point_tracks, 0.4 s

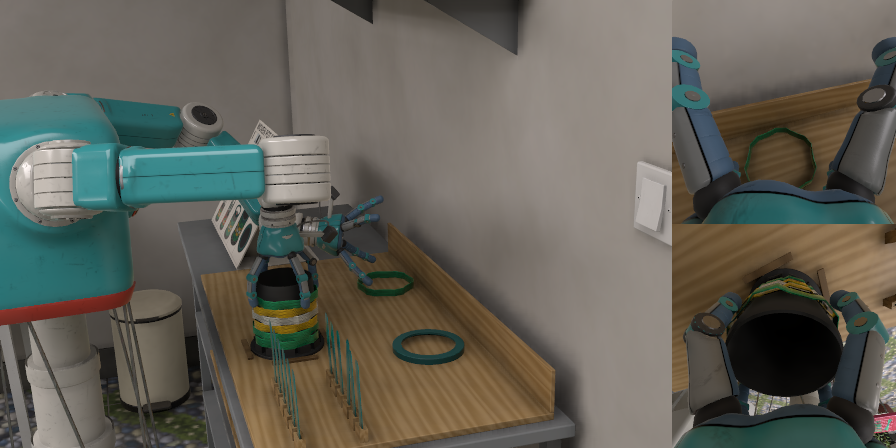R -91 118 1559, 5 95 31, -81 22 -54, 109, tips 0 -63 124, 65 0 122, 0 60 123, -64 0 122. L 88 33 1809, 99 13 -6, 0 -46 -89, 126, tips 0 94 109, 94 0 110, 0 -94 109, -94 0 110. Base. Camera 1492, -4 -96 -29
0: (278.1, 225.3, 1.522)
1: (313.6, 281.0, 1.594)
2: (251.2, 300.3, 1.524)
3: (0.000, -0.063, 0.124)
4: (0.065, 0.000, 0.122)
5: (0.000, 0.060, 0.123)
6: (-0.064, 0.000, 0.122)
10: (320.1, 231.9, 1.816)
11: (380.3, 222.7, 1.744)
12: (376.9, 254.7, 1.874)
13: (0.000, 0.094, 0.109)
14: (0.094, 0.000, 0.110)
15: (0.000, -0.094, 0.109)
16: (-0.094, 0.000, 0.110)
base: (0.000, 0.000, 0.000)

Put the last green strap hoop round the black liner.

0: (278.0, 225.4, 1.522)
1: (317.4, 279.8, 1.598)
2: (246.9, 301.8, 1.519)
3: (0.000, -0.071, 0.123)
4: (0.073, 0.000, 0.123)
5: (0.000, 0.072, 0.123)
6: (-0.072, 0.000, 0.124)
14: (0.093, 0.000, 0.110)
15: (0.000, -0.095, 0.109)
16: (-0.095, 0.000, 0.109)
